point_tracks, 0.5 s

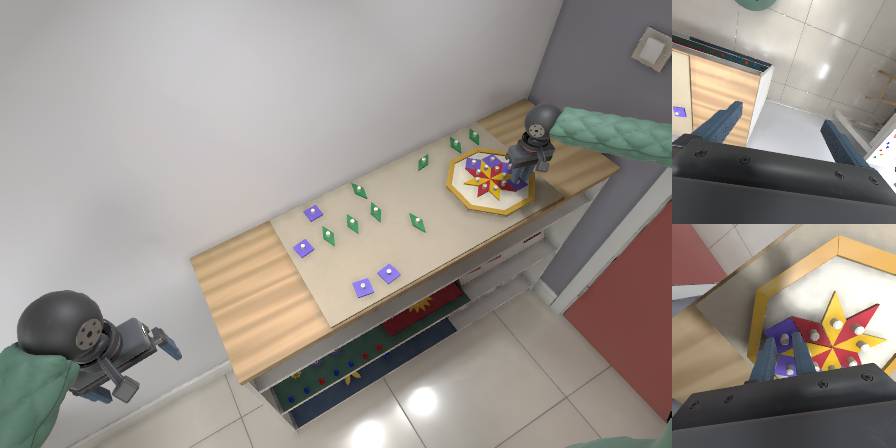R 536 -137 1196, 8 57 81, -98 21 -5, 23. L -321 246 675, 8 58 81, -83 49 -27, 110. Base. Camera 990, -8 -57 -82
0: (531.5, 146.1, 1.098)
1: (525.8, 174.5, 1.197)
2: (511.8, 177.6, 1.195)
10: (100.0, 348.7, 0.577)
11: (101.0, 396.3, 0.657)
12: (176.7, 349.9, 0.692)
base: (0.000, 0.000, 0.000)

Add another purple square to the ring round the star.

0: (512.9, 153.7, 1.059)
1: (508.5, 182.4, 1.158)
2: (494.0, 185.6, 1.155)
10: (99.9, 349.0, 0.577)
11: (100.9, 396.6, 0.657)
12: (176.6, 350.1, 0.692)
